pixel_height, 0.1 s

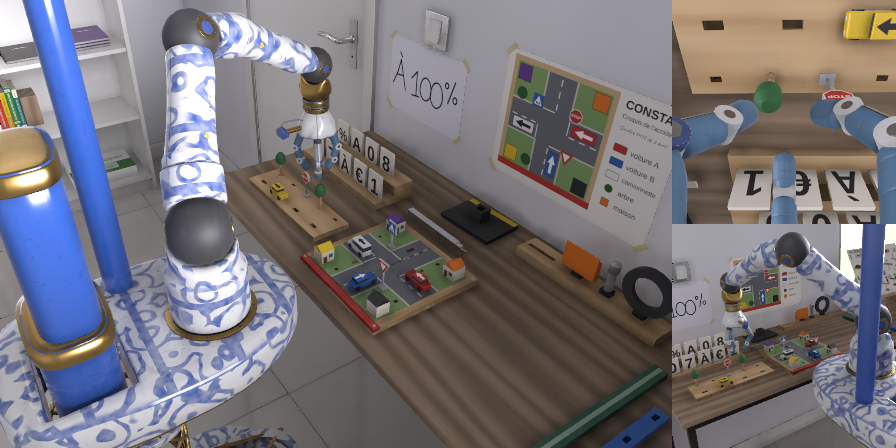R -41 708 1250, 1 100 1, -6 -1 100, 42, tips 0 -29 147, 25 14 146, -25 15 147. Base. Camera 827, 0 57 82, 100 0 0

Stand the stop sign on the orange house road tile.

R306162114500499500501t500500500i500500500m500500500 B500500500
